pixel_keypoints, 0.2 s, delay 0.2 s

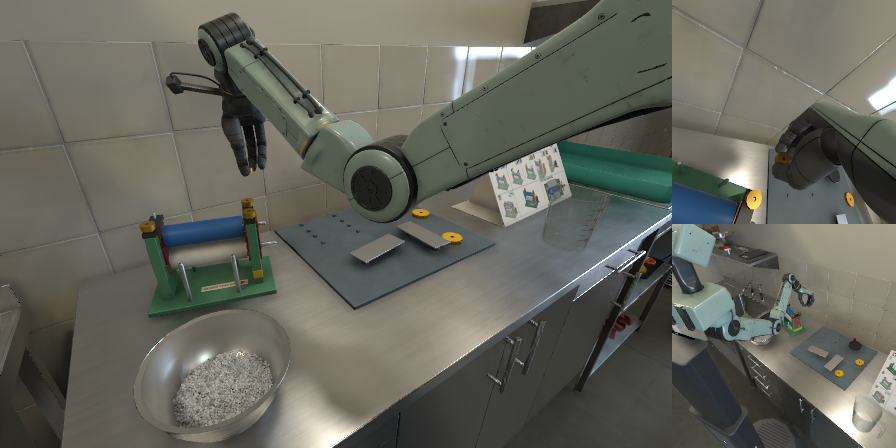R -202 -129 723, 3 90 43, -14 -42 89, 16, tips 19 39 148, 28 73 150, 5 75 150, -16 68 146. Base. Camera 448, -2 -89 -45

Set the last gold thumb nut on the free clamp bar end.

R341335422355427439354423421t502516495i499489496m501493497r500501500 B500500500
